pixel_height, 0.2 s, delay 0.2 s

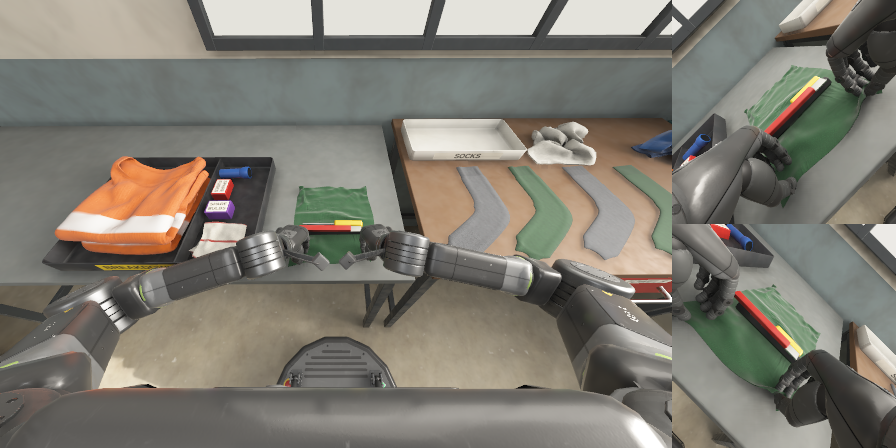R 86 547 285, -1 100 0, -21 0 98, 0, tips 16 42 122, 21 56 125, 4 55 124, -12 52 122, -27 54 109. L -94 545 282, 0 100 0, -20 0 -98, 17, tips 15 -31 125, 21 -64 126, 4 -62 126, -13 -63 122, -28 -65 110. Base. Head 0 52. Camera 562, 0 82 58, 100 0 0

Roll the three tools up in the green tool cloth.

R367253014500500500500t501514494i499489496m500497499r500501500l500500500 L300253024500500500499t500499500i500500500m500500500r500500500l500501500 B500500500
